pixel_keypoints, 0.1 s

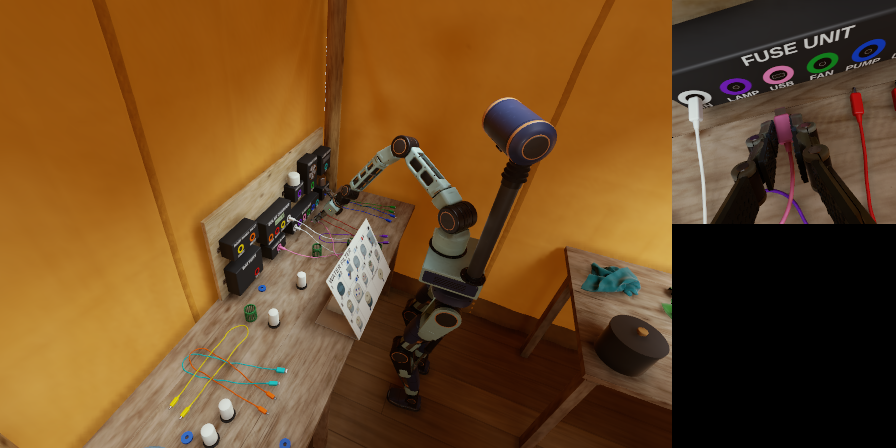R -102 -27 1839, -61 44 66, 40 -55 73, 16. Base. Camera 1184, 5 -79 -61

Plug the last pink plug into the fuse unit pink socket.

R493475500478493503480489496
